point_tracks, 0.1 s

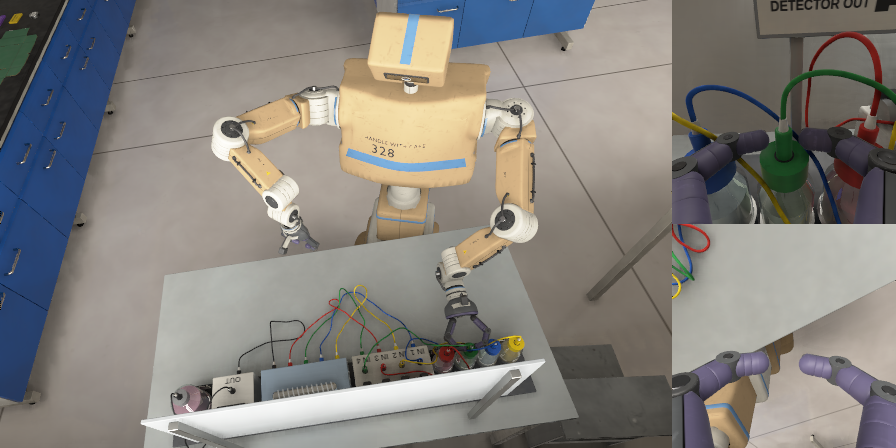R -107 68 1345, 16 44 88, -90 -31 31, 23, tips 0 -20 130, 0 20 131. L 375 350 1148, 13 88 -46, -99 15 0, 23, tips 0 20 130, 0 -19 131. Base. Camera 1312, -9 -55 -83
0: (293.0, 228.1, 1.239)
1: (307.9, 246.2, 1.338)
2: (296.3, 241.8, 1.352)
3: (0.000, -0.020, 0.130)
4: (0.000, 0.020, 0.131)
10: (459.2, 307.7, 1.204)
11: (463.2, 351.0, 1.148)
12: (478.5, 348.8, 1.148)
13: (0.000, 0.020, 0.130)
14: (0.000, -0.019, 0.131)
base: (0.000, 0.000, 0.000)

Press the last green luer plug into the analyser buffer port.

0: (292.9, 228.2, 1.239)
1: (307.9, 246.3, 1.338)
2: (296.3, 241.9, 1.352)
4: (0.000, 0.020, 0.130)
10: (457.4, 300.3, 1.212)
11: (461.5, 343.0, 1.156)
12: (476.6, 340.7, 1.156)
